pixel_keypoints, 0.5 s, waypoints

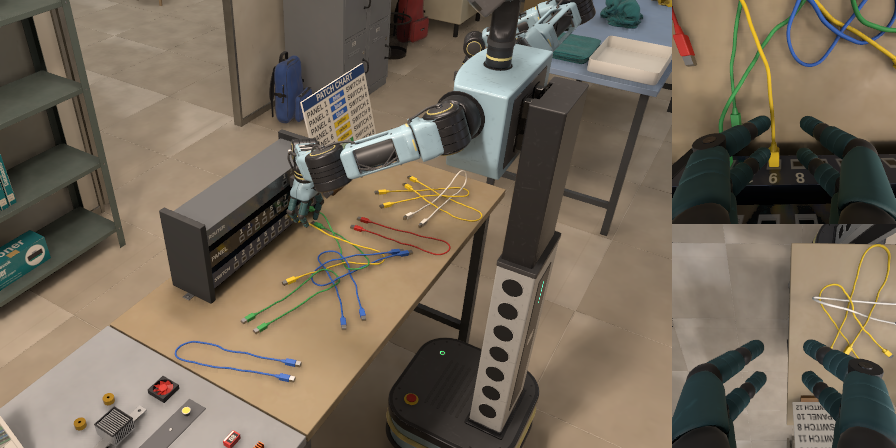R 424 -371 2182, 0 81 58, -53 50 -69, 37, tips 19 -27 131, 19 27 131, -19 27 131, -19 -27 131. L -87 -20 1945, -1 81 59, -56 48 -67, 28, tips 18 23 131, 19 -21 131, -19 -22 131, -19 22 130. Base. Camera 1219, 0 -81 -59

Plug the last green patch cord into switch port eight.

R632277499633323500625335497t500500500i500500500m500500500r500500500 L464478438461541436468523445t500504501i500493501m500494500r500506500 B499500500
